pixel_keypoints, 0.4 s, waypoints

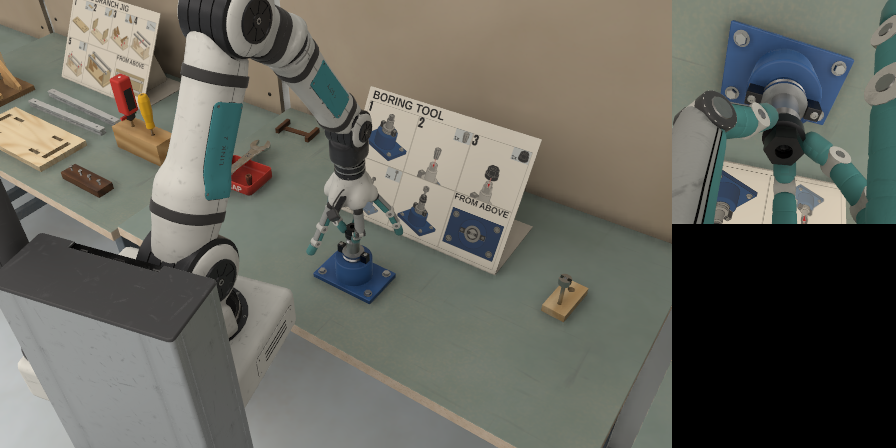R 34 14 1395, 5 76 65, -28 -61 74, 26, tips 0 -21 146, 95 -31 143, 13 17 146, -12 18 146, -89 -29 145. Base. Camera 1864, -5 -76 -64

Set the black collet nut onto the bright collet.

R513440500512516505519502495t500510495i505499496m494492495r505492496l500500500 B500500500
